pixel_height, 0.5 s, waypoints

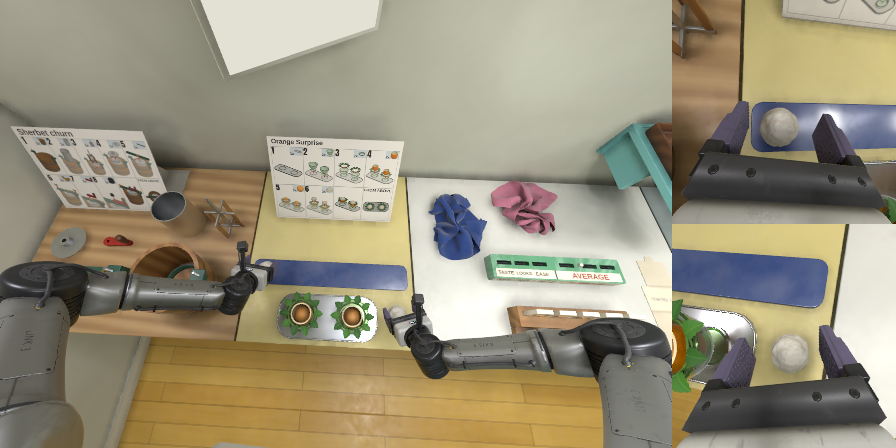R 191 810 77, -17 75 64, 97 0 25, 78. L -236 802 218, 12 74 66, 98 0 -18, 78. Base. Head 5 66. Camera 884, 0 91 41, 100 0 0

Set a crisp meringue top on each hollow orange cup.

R397312037499500500500 L264266044 B500500500 E500500
